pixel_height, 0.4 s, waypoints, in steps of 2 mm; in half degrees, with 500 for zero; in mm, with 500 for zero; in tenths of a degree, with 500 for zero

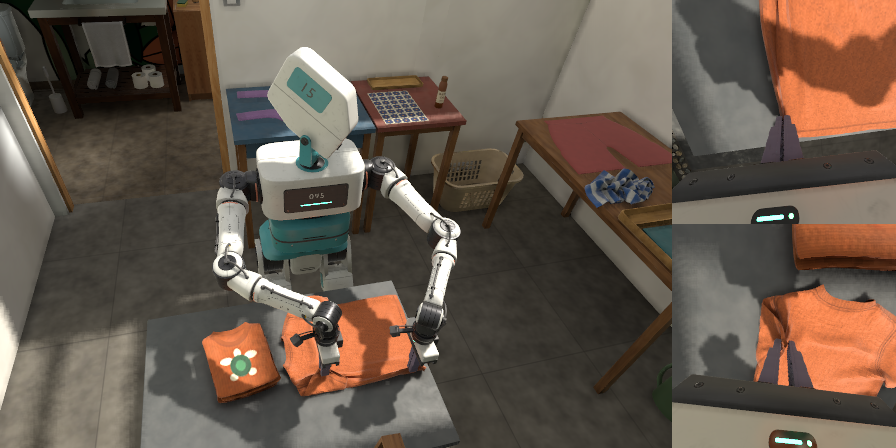R 34 1221 680, 1 100 0, -24 0 97, 13. L 300 1232 701, 0 100 0, -24 0 97, 2. Base. Camera 2069, 4 68 73, 100 -6 0

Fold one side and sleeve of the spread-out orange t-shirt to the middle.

R323367424500500501491 L412365418499500500498 B500500500
